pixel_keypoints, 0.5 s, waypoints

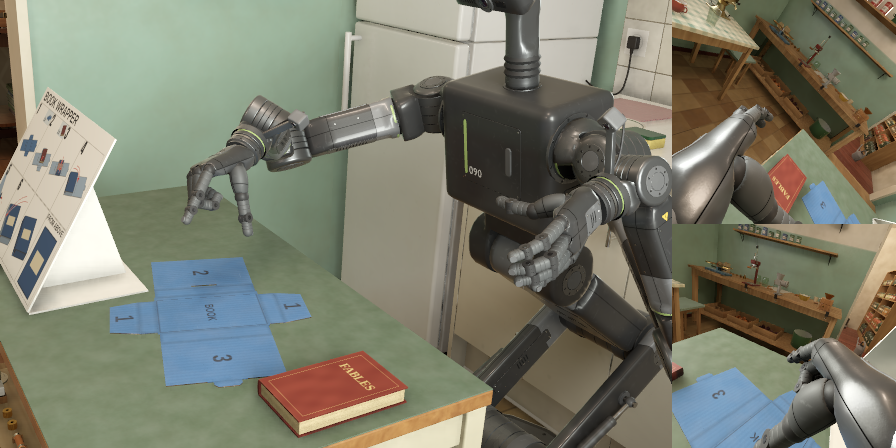R -181 -1 1223, -1 98 -21, -69 -16 -71, 72, tips 15 -12 123, 15 106 124, 6 43 75, -10 40 66, -21 39 60. L 207 9 1024, -96 18 19, 9 -45 89, 96, tips 15 36 106, 21 -130 107, 4 -130 108, -13 -131 105, -30 -122 87. Base. Camera 589, 5 -93 -35

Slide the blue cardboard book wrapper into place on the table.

R385430514423534520375545531t500500500i500500500m500500500r500500500l500500500 L755484500t499500500i500500500m500500500r500500500l500498497
